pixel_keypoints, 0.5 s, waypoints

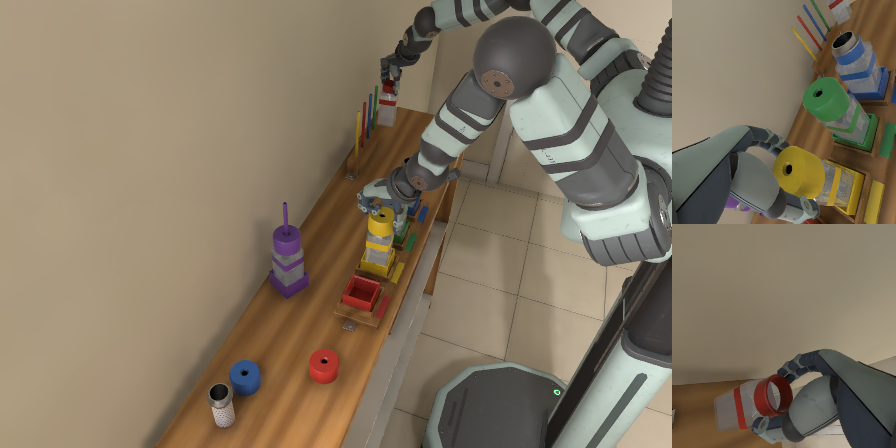R 152 -385 1532, -3 73 68, -32 -65 69, 53, tips 13 7 104, 20 72 106, 5 72 105, -8 34 56. L 89 -12 1078, -2 74 67, 69 50 -53, 64, tips 12 -1 105, 20 -77 105, 6 -77 105, -8 -34 55. Base. Camera 875, 2 -73 -68

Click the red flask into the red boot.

R558231500558303498547282502t500500500i500500500m500500500r499500499 L548416499563486525525493475t500501500i500500500m500500500r500500500 B500499500
